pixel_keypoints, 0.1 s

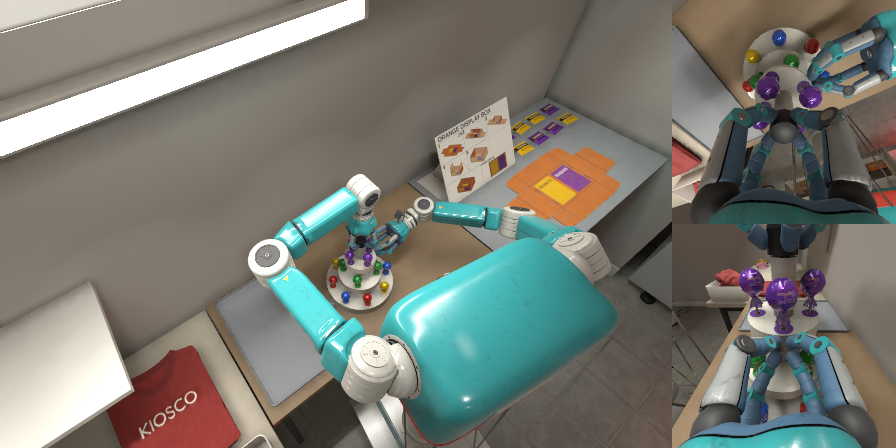R 127 78 1203, -78 59 -21, -30 -7 95, 12, tips 0 -13 123, 13 0 123, 0 13 123, -12 0 123. L 74 50 1105, 3 62 79, 60 -64 48, 25, tips 0 19 123, 19 0 122, 0 -20 122, -20 0 122. Base. Camera 1163, -3 -62 -79

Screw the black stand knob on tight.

R564503498540536494535534502t500497501i501500501m500500500r500500500 L524485498526518496520529501t500501500i501500500m500499500r499500500 B500500500
